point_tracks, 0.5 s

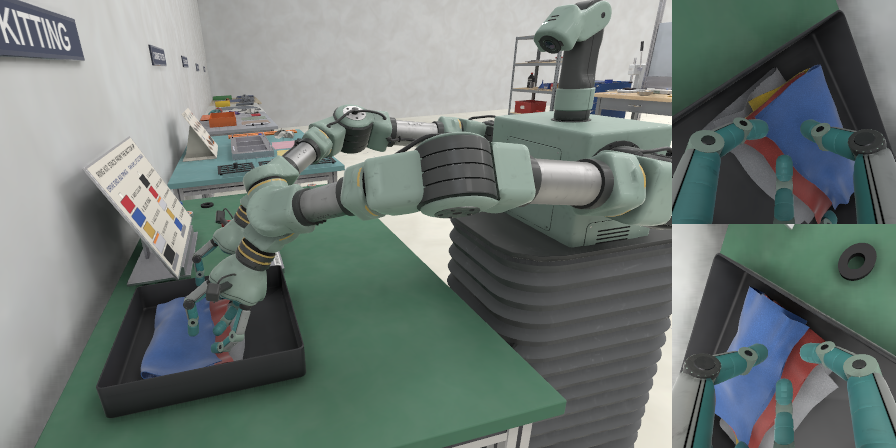R -254 126 845, -50 84 21, 84 41 35, 38, tips 0 -27 146, 23 13 147, -23 14 147. L -211 186 687, -50 84 20, -84 -41 -35, 38, tips 0 27 146, 23 -13 146, -23 -13 146. Base. Camera 481, -5 -93 -37
0: (239.2, 235.6, 0.820)
1: (199.9, 278.7, 0.835)
2: (226.1, 288.6, 0.855)
3: (0.000, -0.027, 0.146)
4: (0.023, 0.013, 0.147)
5: (-0.023, 0.014, 0.147)
10: (242.1, 274.9, 0.663)
11: (193.6, 327.5, 0.677)
12: (226.0, 338.3, 0.697)
13: (0.000, 0.027, 0.146)
14: (0.023, -0.013, 0.146)
15: (-0.023, -0.013, 0.146)
base: (0.000, 0.000, 0.000)

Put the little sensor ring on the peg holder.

0: (244.6, 213.6, 0.808)
1: (208.1, 259.8, 0.826)
2: (235.0, 268.8, 0.846)
10: (247.7, 249.1, 0.650)
11: (202.0, 305.5, 0.667)
12: (235.3, 315.4, 0.686)
13: (0.000, 0.028, 0.146)
15: (-0.024, -0.013, 0.146)
